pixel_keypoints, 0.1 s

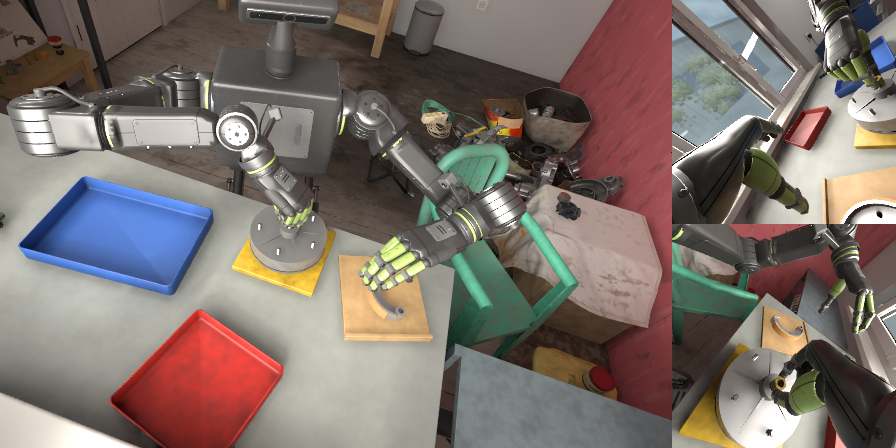R -92 -10 801, -15 63 76, 92 38 -12, 8, tips 15 31 125, 15 62 126, 7 45 63, -10 43 56, -22 42 51. L 93 90 687, -51 75 43, 74 13 66, 96, tips 15 12 123, 21 -106 124, 4 -106 125, -13 -107 122, -28 -104 102. Base. Camera 733, 16 -63 -76

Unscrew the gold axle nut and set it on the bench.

R459428500447483505460498496t500493500i500508500m500500502r500499502l501500501 L594499500 B500500500
